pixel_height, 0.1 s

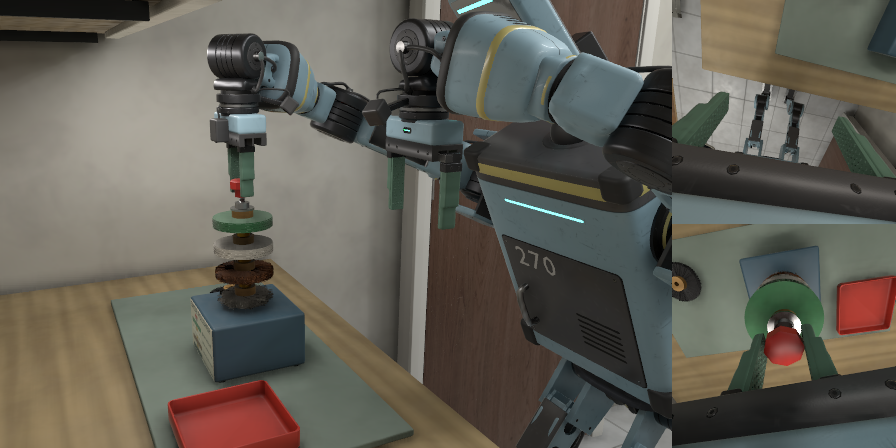R -155 190 970, 0 100 0, 50 0 -87, 36. L 114 182 780, 0 100 0, -44 0 90, 110. Base. Camera 507, 0 25 97, 100 -1 0

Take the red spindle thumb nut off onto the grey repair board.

R241177331500503500489 L419208325
